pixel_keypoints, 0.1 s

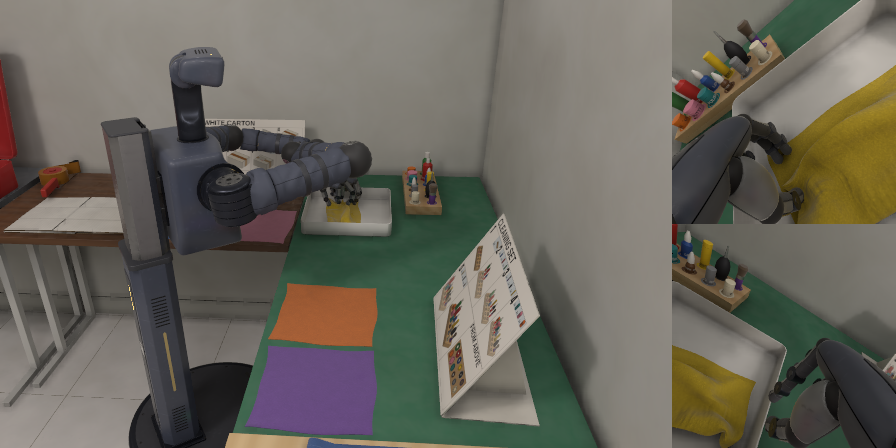R 8 -75 1754, 18 81 55, 98 -11 -15, 29, tips 12 16 124, 22 42 123, 4 78 125, -10 43 57, -22 42 51. L 39 -85 2004, 1 90 43, -100 0 2, 39, tips 16 -19 123, 23 -75 125, 6 -71 125, -10 -40 66, -22 -40 58. Base. Camera 842, -1 -89 -45

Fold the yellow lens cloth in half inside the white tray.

R495416500495465500508463501t500499500i501501500m499500500r500500499l500500500 L510418500505464500517464500t499495500i500504500m500501500r500500500l500500500 B500500500
